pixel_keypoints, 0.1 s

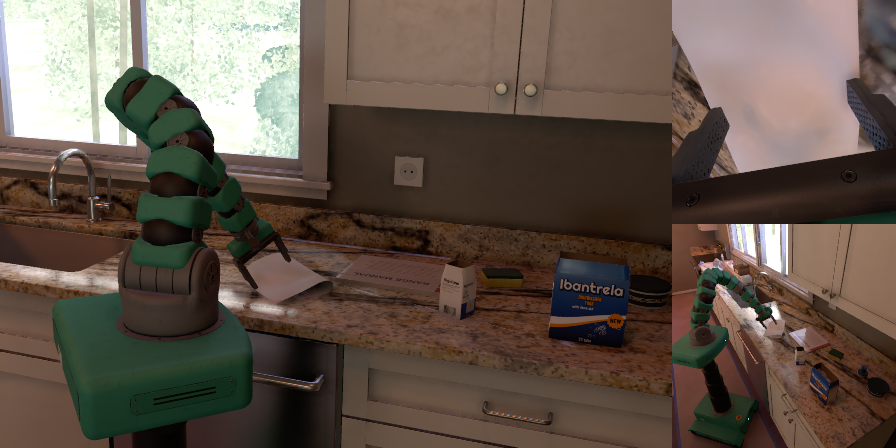R -163 115 1806, 40 76 51, -74 60 -32, 97. Camera 619, 3 -97 -26

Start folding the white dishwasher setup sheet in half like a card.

R412514501445555498421583505
